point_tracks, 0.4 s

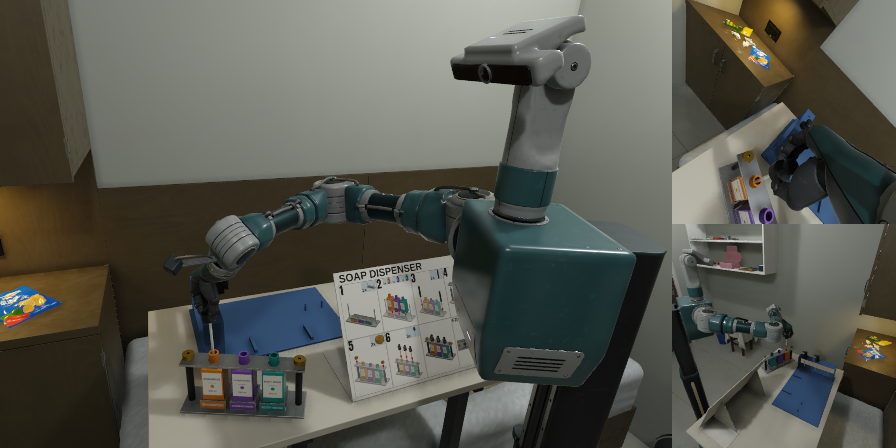R -265 184 884, -4 93 36, -61 -30 73, 22, tips 15 29 123, 23 66 125, 6 66 125, -10 44 56, -22 42 51. Base. Camera 741, 5 -93 -36
0: (203.5, 259.3, 0.841)
1: (211.7, 316.0, 0.868)
2: (203.7, 306.8, 0.899)
3: (0.015, 0.029, 0.123)
4: (0.023, 0.066, 0.125)
5: (0.006, 0.066, 0.125)
6: (-0.010, 0.044, 0.056)
7: (-0.022, 0.042, 0.051)
base: (0.000, 0.000, 0.000)

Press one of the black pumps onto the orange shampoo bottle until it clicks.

0: (209.0, 284.4, 0.867)
1: (213.2, 337.7, 0.897)
2: (208.2, 331.4, 0.917)
3: (0.017, 0.059, 0.112)
4: (0.022, 0.050, 0.120)
5: (0.005, 0.051, 0.118)
6: (-0.011, 0.044, 0.056)
7: (-0.021, 0.041, 0.051)
